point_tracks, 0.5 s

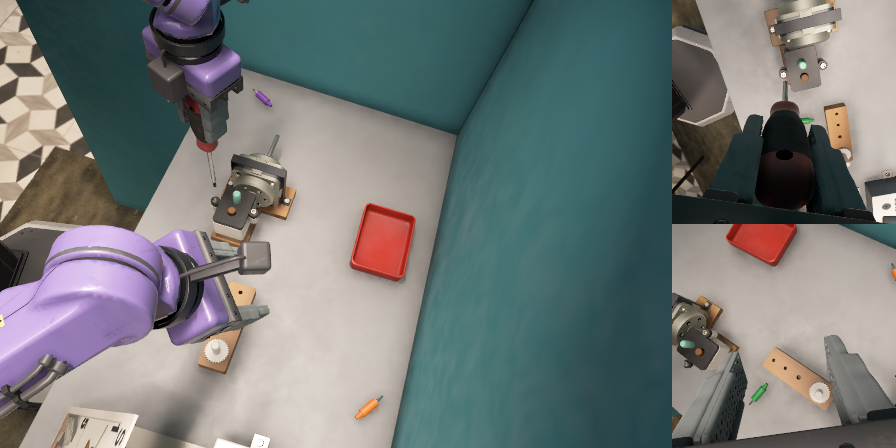R -105 68 574, 32 10 94, 42 87 -24, 60. L -161 -126 626, -13 45 88, 77 61 -20, 33. Camera 788, 13 -45 -88
0: (174.4, 285.8, 0.461)
1: (226.7, 252.4, 0.584)
2: (254.4, 317.8, 0.565)
10: (190.1, 43.3, 0.520)
11: (217.5, 131.4, 0.621)
12: (186.1, 106.2, 0.632)

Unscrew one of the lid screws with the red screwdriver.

0: (166.4, 298.2, 0.467)
1: (214.6, 263.2, 0.591)
2: (256.6, 317.4, 0.569)
10: (190.2, 42.0, 0.520)
11: (208.1, 122.7, 0.624)
12: (195.7, 112.8, 0.628)
